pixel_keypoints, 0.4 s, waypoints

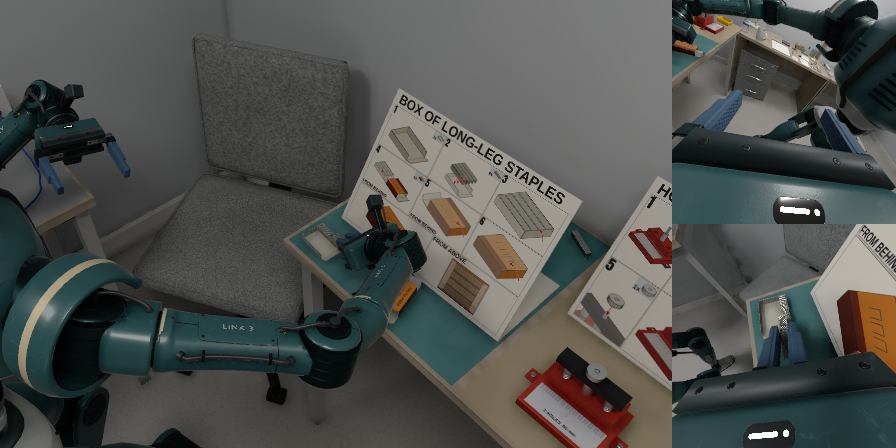R 20 34 1374, -47 -7 88, 81 -43 40, 11. L -430 -82 1227, 56 73 -39, -77 28 -57, 110. Base. Camera 1076, 0 -68 -73

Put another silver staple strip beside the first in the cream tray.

R531526506495523506505514504 L230361500
